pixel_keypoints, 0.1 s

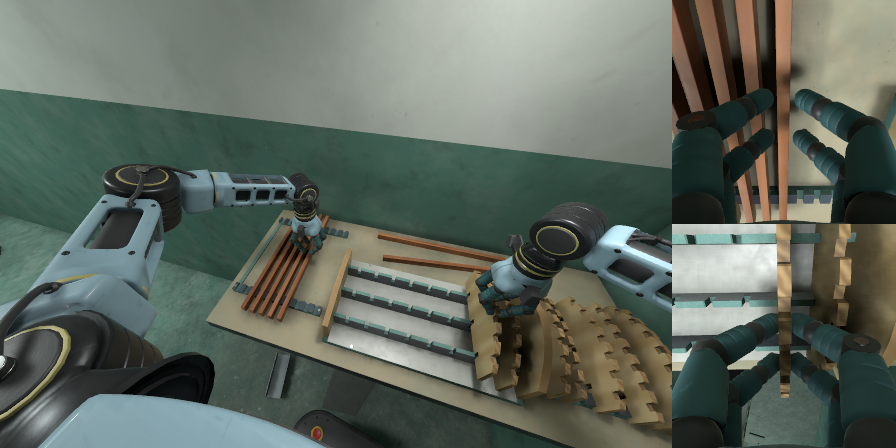R 336 168 475, 2 72 70, 96 18 -22, 2, tips 19 -9 130, 19 10 131, -19 10 131, -19 -9 131. L -84 71 723, 1 71 70, 96 20 -21, 15, tips 19 15 131, 19 -16 131, -19 -16 131, -19 16 131. Base. Camera 618, 0 -71 -70

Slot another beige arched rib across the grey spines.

R683576530649620523657622526t500521488i500466476m500466476r500532477 L469491500477533501469529498i500500500m500500500r500500500 B500500500
